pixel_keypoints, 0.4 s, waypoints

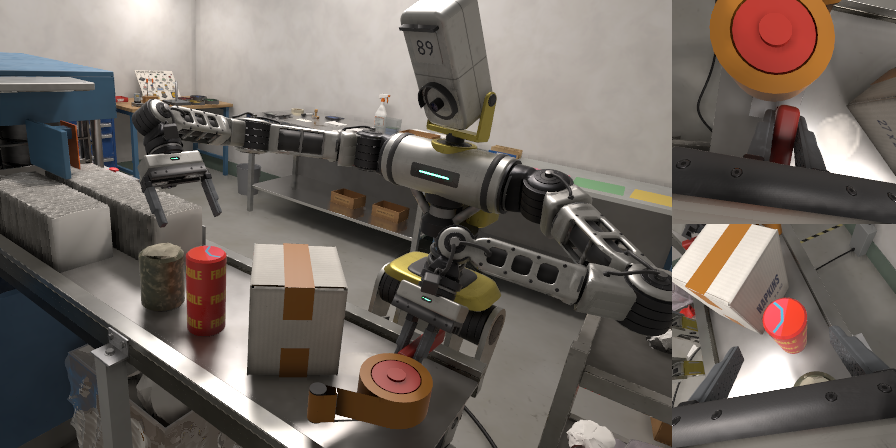R -275 -18 891, 40 90 -17, -71 19 -67, 100. L 117 226 781, -40 91 -4, -75 -30 58, 22. Base. Camera 541, 10 -93 -36

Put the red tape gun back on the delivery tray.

R340429492 L595622512562717504572726520 B500500500
